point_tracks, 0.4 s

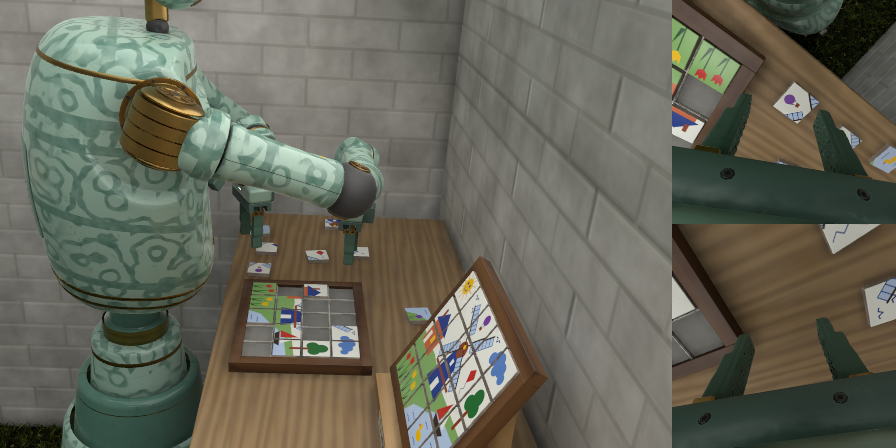R 31 60 1509, -5 92 40, 14 -39 91, 60. L -177 23 1465, -6 92 40, -43 -38 82, 60. Base. Camera 1504, 5 -91 -40
0: (353.1, 199.0, 1.462)
1: (347.3, 259.1, 1.473)
2: (351.8, 243.3, 1.546)
10: (250.5, 180.0, 1.417)
11: (243.7, 226.7, 1.498)
12: (256.4, 241.9, 1.432)
base: (0.000, 0.000, 0.000)

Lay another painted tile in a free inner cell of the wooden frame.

0: (353.0, 199.0, 1.462)
1: (347.3, 259.0, 1.473)
2: (351.8, 243.3, 1.546)
base: (-0.002, -0.029, 0.213)
